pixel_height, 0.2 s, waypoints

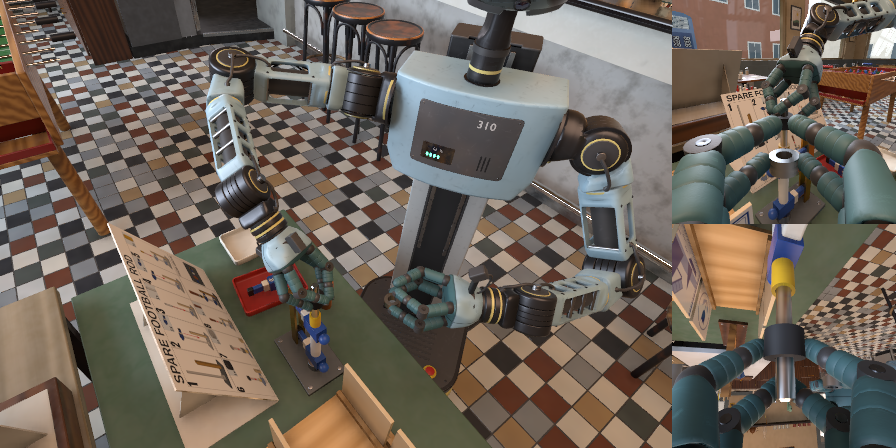R -11 565 393, 58 68 -44, 61 -1 79, 25, tips 19 -20 131, 19 21 130, -19 5 131, -19 -6 131. L 122 544 383, -99 0 11, 11 0 99, 4, tips 19 11 129, 19 -9 128, -19 -18 131, -19 19 131. Base. Camera 847, 2 70 71, 100 -3 0

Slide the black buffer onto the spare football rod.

R319305253502498503485t500508498i500488496m500487493r500513494 L397294304500500500499i500500500m500509497r500491497 B500500500
